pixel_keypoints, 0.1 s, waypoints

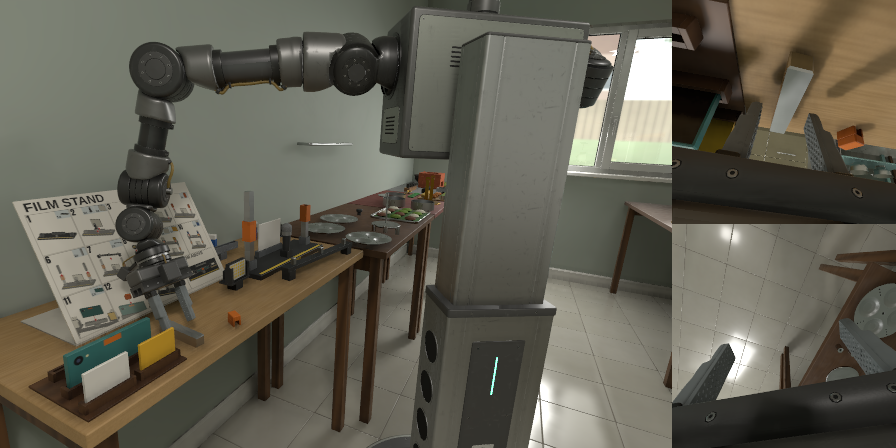R 471 -249 1348, -4 97 23, -99 -1 -14, 110. L -322 195 762, 39 92 -4, 50 -17 85, 45. Camera 417, 4 -97 -23

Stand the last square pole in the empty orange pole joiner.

R633344500646397500612395501 L322572506356643506329663506
